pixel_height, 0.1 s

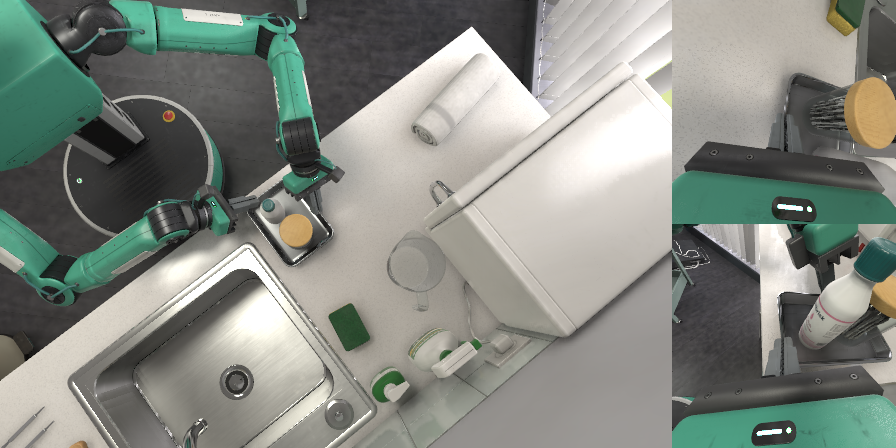R -199 1135 213, 75 57 33, 58 -33 -75, 2. L -47 1135 198, 14 80 -59, -76 -30 -58, 2. Camera 1162, 0 99 14, 100 0 0

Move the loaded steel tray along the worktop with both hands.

R250199041499500499498 L315205042500500500498
